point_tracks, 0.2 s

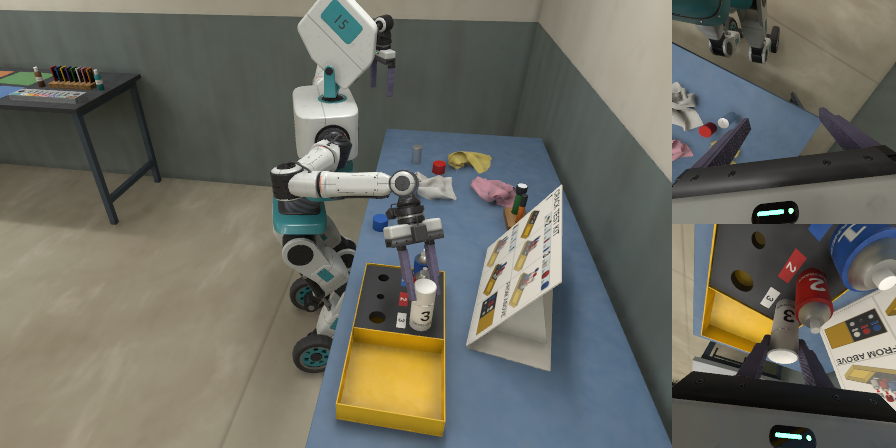R 206 160 1064, 18 98 1, 96 -17 23, 50. L 192 -572 1933, 2 82 57, -42 -51 75, 128. Base. Camera 888, -1 -82 -57
0: (414.0, 241.0, 1.063)
1: (409.3, 294.7, 1.056)
2: (436.6, 288.4, 1.072)
10: (381.4, 59.0, 1.865)
11: (371.8, 83.2, 1.989)
12: (389.1, 93.2, 1.877)
base: (0.000, 0.000, 0.000)

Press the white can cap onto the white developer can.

0: (414.1, 243.6, 1.065)
1: (410.5, 296.9, 1.060)
2: (435.5, 291.1, 1.075)
10: (381.5, 59.0, 1.864)
11: (371.9, 83.2, 1.987)
12: (389.3, 93.3, 1.876)
